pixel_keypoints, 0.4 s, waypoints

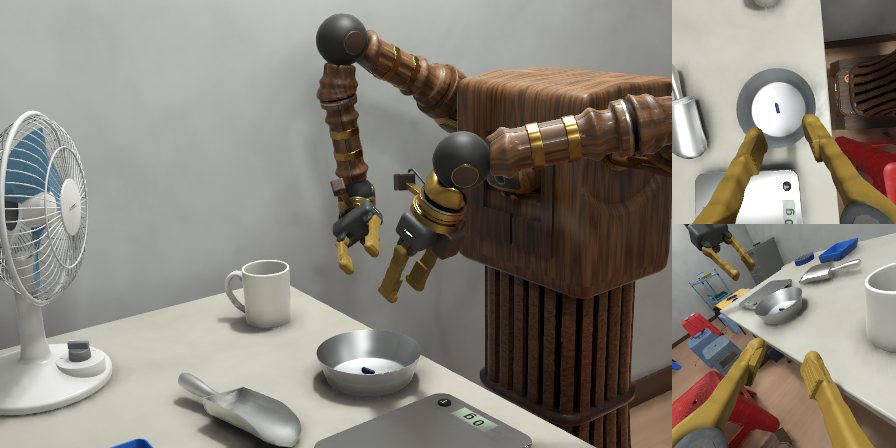R 39 56 1490, 0 53 -85, -76 55 35, 40. L 93 81 1181, -30 76 58, 72 -22 66, 40. Camera 567, -4 -96 -28

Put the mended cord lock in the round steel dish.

R520492500535532500509560500 L613479486588562492559580492
